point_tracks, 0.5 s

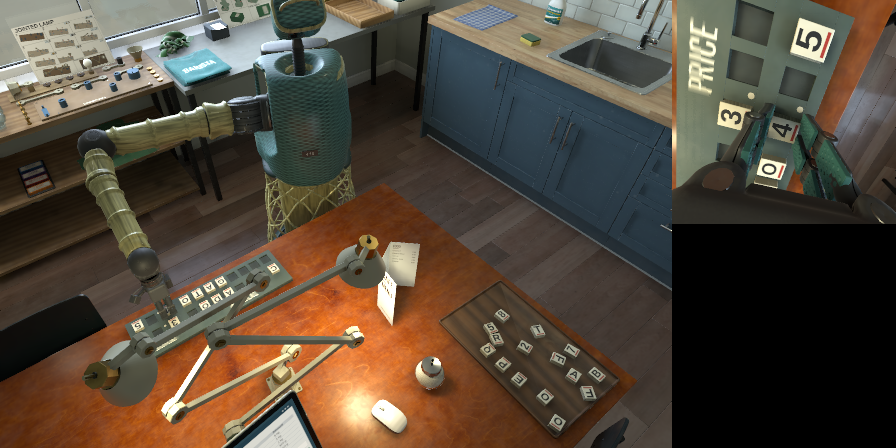R -561 276 1537, 2 71 71, -58 -56 59, 35. Base. Camera 1301, -3 -71 -71
0: (153.7, 284.3, 1.452)
1: (167.7, 312.4, 1.520)
2: (161.5, 301.2, 1.553)
base: (0.000, 0.000, 0.000)

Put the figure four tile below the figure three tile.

0: (153.6, 284.8, 1.453)
1: (168.6, 314.4, 1.517)
2: (160.7, 300.1, 1.558)
